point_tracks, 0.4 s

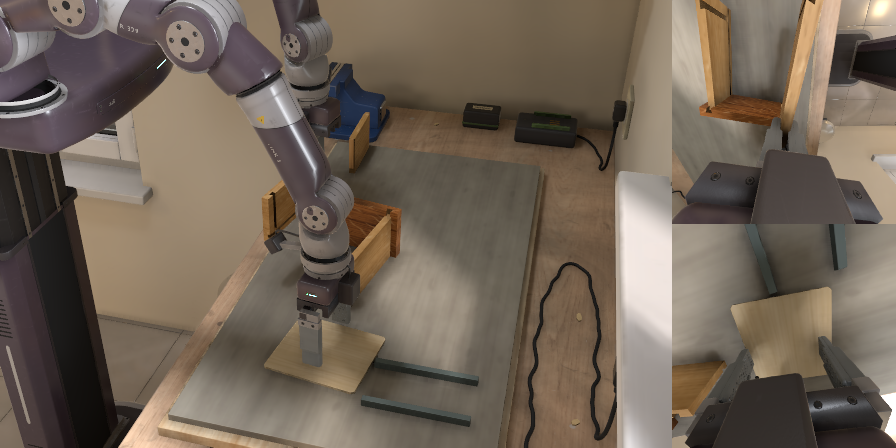R -13 164 1211, 1 84 54, -40 49 -77, 94. L -43 -99 1394, 1 84 55, -89 -24 39, 11. Base. Camera 846, -1 -85 -53
0: (325.0, 267.6, 1.147)
1: (341.3, 311.7, 1.255)
2: (309.9, 358.1, 1.167)
10: (307.3, 99.3, 1.329)
11: (301.3, 162.5, 1.400)
12: (317.5, 166.4, 1.388)
base: (0.000, 0.000, 0.000)

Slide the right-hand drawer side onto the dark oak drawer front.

10: (308.8, 106.6, 1.338)
11: (305.7, 169.7, 1.407)
12: (315.9, 172.3, 1.399)
